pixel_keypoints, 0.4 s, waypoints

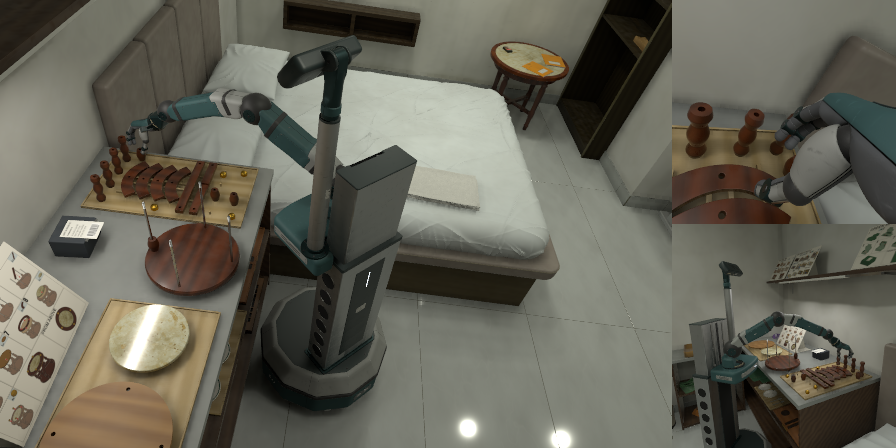R -737 -289 1756, -35 76 54, -74 -58 33, 50, tips 15 14 125, 24 80 126, 6 80 125. Base. Camera 2048, 11 -70 -71

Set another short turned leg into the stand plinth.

R319341579311386565307371573t500499500m500501500 B500500500
